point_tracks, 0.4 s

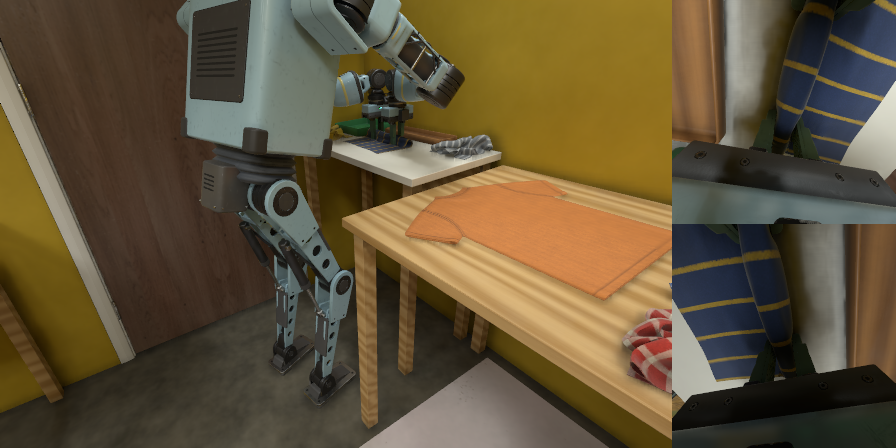R 224 -308 1288, 6 89 45, 85 -28 45, 23. L 162 -351 1386, 6 90 44, -85 27 -44, 23. Base. Camera 1127, -6 -89 -44
0: (396.4, 105.5, 1.235)
1: (391.2, 140.5, 1.279)
2: (400.2, 138.4, 1.298)
10: (375.7, 102.7, 1.333)
11: (371.5, 135.3, 1.376)
12: (380.2, 133.5, 1.395)
base: (0.000, 0.000, 0.000)

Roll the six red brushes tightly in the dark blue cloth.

0: (396.4, 105.6, 1.235)
1: (391.3, 140.5, 1.279)
2: (400.0, 138.6, 1.298)
10: (375.7, 102.7, 1.333)
11: (371.6, 135.3, 1.377)
12: (380.2, 133.5, 1.395)
